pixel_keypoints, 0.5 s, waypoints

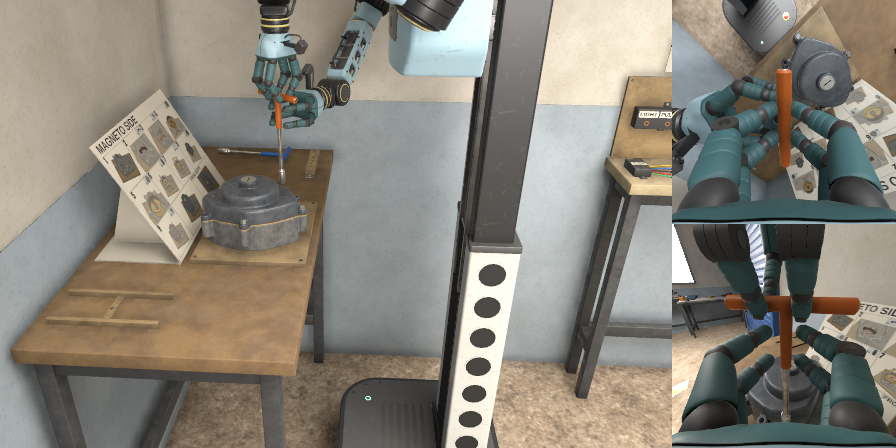R -124 -243 1319, -53 40 -74, -85 -25 47, 23, tips 19 -20 131, 19 20 131, -19 19 131, -19 -19 131. L -127 -284 1291, 0 88 47, -71 33 -62, 7, tips 18 12 130, 19 -11 130, -19 -10 130, -19 13 130. Base. Camera 1520, 0 -88 -47

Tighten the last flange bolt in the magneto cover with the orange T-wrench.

R474315500452337500437333500t500500500i500500500m500500500r500500500 L439221500438306501445304498t500481491i500534477m501532479r500463473 B500500500
